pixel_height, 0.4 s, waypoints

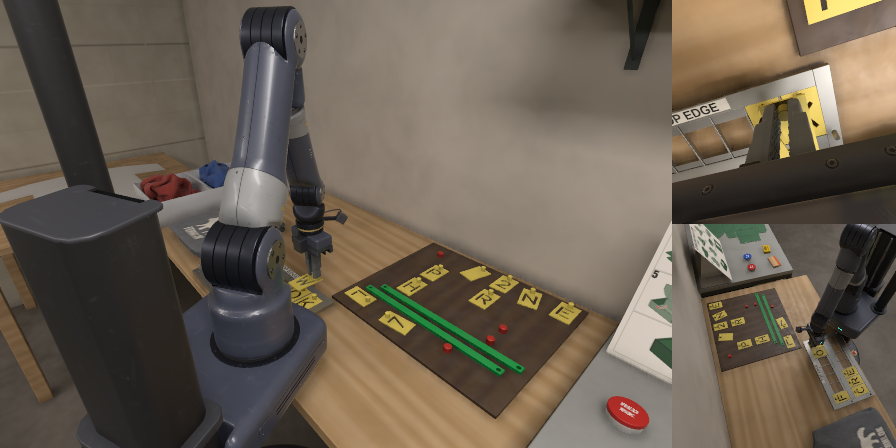R -63 543 813, 3 100 -1, 64 -3 -77, 11. Base. Camera 625, -1 45 89, 100 1 0

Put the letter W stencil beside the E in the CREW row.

R259270071500500501496 B500500500
